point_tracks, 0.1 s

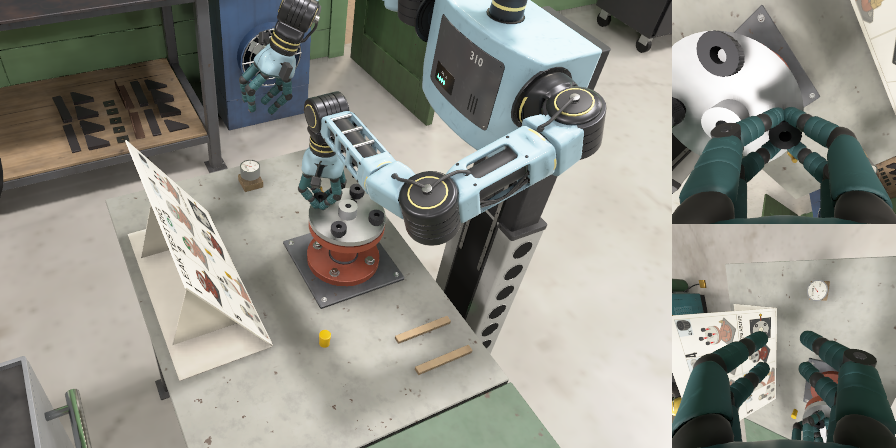R -167 -266 1353, -42 72 56, 79 -2 62, 31, tips 18 -23 131, 19 23 131, -19 24 131, -19 -24 131. L -31 -55 1314, -6 70 71, -98 -18 9, 0, tips 19 6 129, 19 -7 130, -19 -10 130, -19 10 130. Base. Camera 1073, 6 -70 -71
0: (278.6, 53.6, 1.286)
1: (248.4, 100.2, 1.338)
2: (268.4, 102.5, 1.369)
3: (0.018, -0.023, 0.131)
4: (0.019, 0.023, 0.131)
5: (-0.019, 0.024, 0.131)
6: (-0.019, -0.024, 0.131)
10: (323.0, 153.0, 1.228)
11: (315.6, 196.3, 1.315)
12: (324.8, 198.0, 1.313)
13: (0.019, 0.006, 0.129)
14: (0.019, -0.007, 0.130)
15: (-0.019, -0.010, 0.130)
16: (-0.019, 0.010, 0.130)
base: (0.000, 0.000, 0.000)

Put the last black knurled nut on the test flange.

0: (278.4, 53.5, 1.287)
1: (248.3, 100.1, 1.338)
2: (268.2, 102.4, 1.369)
3: (0.019, -0.023, 0.131)
10: (322.4, 152.4, 1.229)
11: (316.7, 194.2, 1.319)
12: (322.7, 199.3, 1.309)
13: (0.018, 0.002, 0.127)
14: (0.019, 0.004, 0.125)
15: (-0.019, 0.002, 0.125)
16: (-0.019, -0.001, 0.125)
